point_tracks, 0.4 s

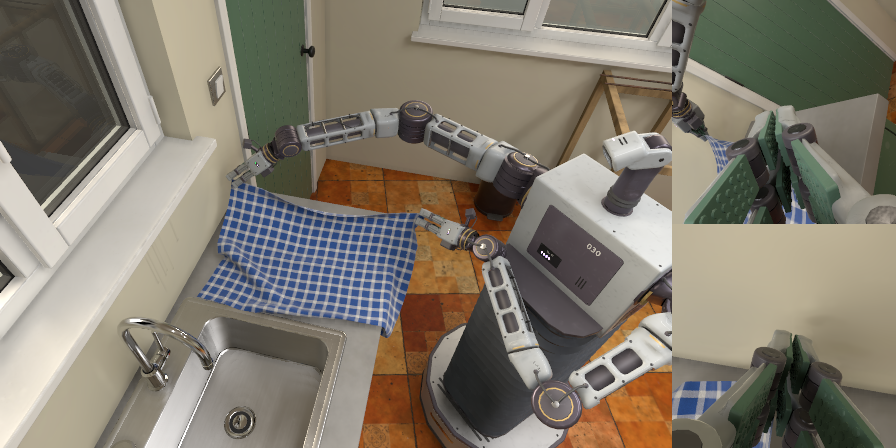R -331 -148 1473, -80 46 39, 17 -44 88, 2. L 269 -17 1375, -64 -38 67, 67 14 73, 2. Camera 2090, 1 -66 -75
0: (260.8, 158.9, 1.426)
1: (232.6, 179.0, 1.463)
2: (235.1, 176.7, 1.482)
10: (455.3, 232.9, 1.295)
11: (425.0, 217.9, 1.383)
12: (421.2, 216.8, 1.367)

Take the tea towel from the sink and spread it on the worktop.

0: (265.9, 160.6, 1.500)
1: (239.4, 179.6, 1.540)
2: (242.0, 177.9, 1.559)
10: (449.9, 230.7, 1.371)
11: (422.1, 217.5, 1.463)
12: (418.4, 215.2, 1.445)
